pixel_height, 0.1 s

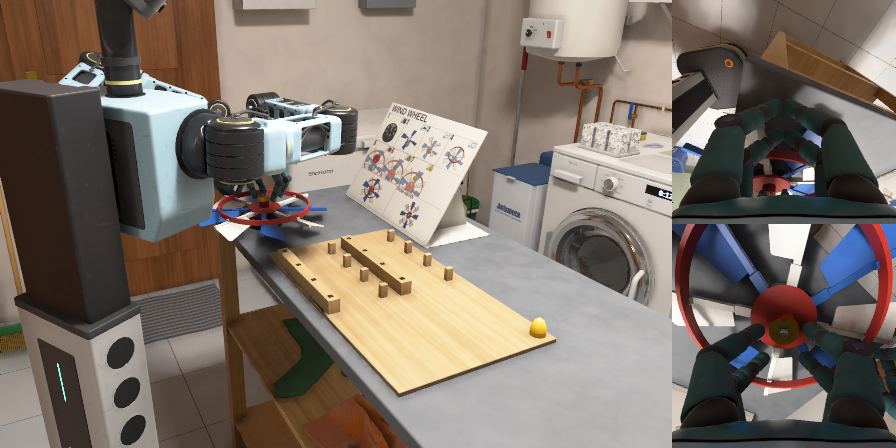R -174 473 1387, 0 100 0, -89 0 46, 39, tips 18 -27 131, 19 27 131, -19 25 131, -19 -25 130. L -289 508 1498, 13 99 -11, 66 0 75, 0, tips 19 5 130, 19 -8 130, -19 -7 130, -19 7 130. Base. Camera 553, 0 37 93, 100 0 0

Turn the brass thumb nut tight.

R266192080500490500501i500500500m500502501r500499500 Lt500498499i500504499m500504499r500496499 B500500500
